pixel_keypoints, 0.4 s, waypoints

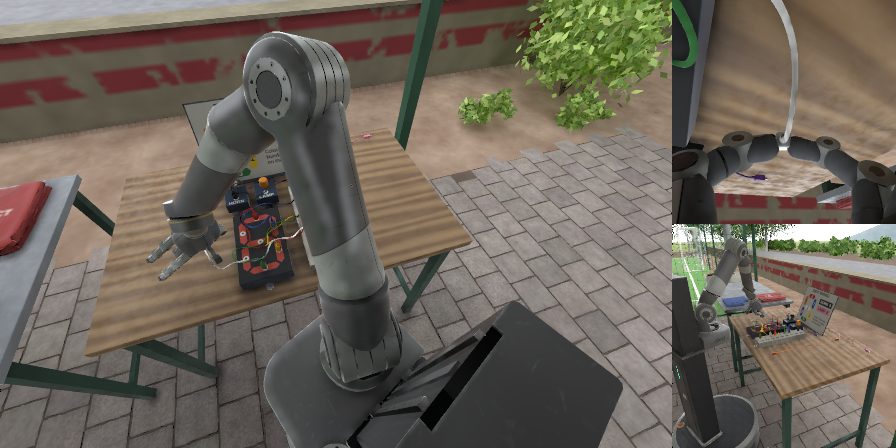R -417 66 808, -36 32 87, -72 49 -48, 7, tips 0 -17 157, 30 126 155, 0 13 159, -30 126 156. Base. Head -41 53. Camera 1558, 0 -60 -80

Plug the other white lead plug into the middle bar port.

R357481496373518479369523484t500522485i500500500m500466473r500500500
